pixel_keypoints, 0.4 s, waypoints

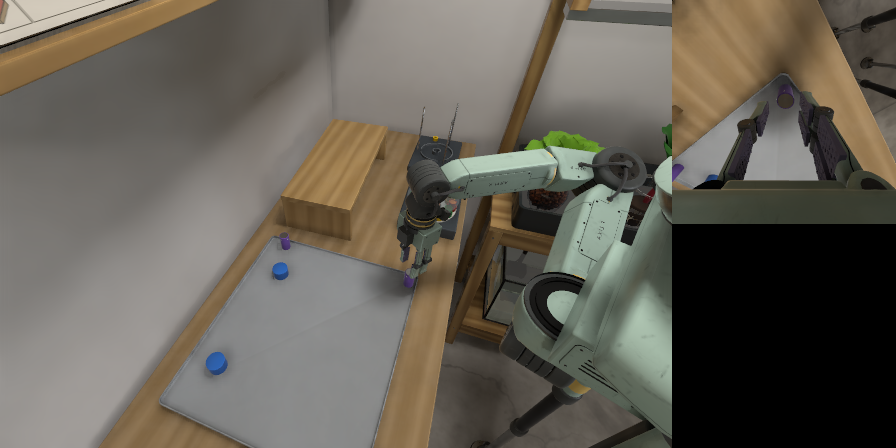R 185 93 844, 3 70 71, 52 60 -61, 39. Base. Camera 762, -3 -70 -71

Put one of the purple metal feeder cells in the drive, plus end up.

R580517522565554519581578520 B500500500
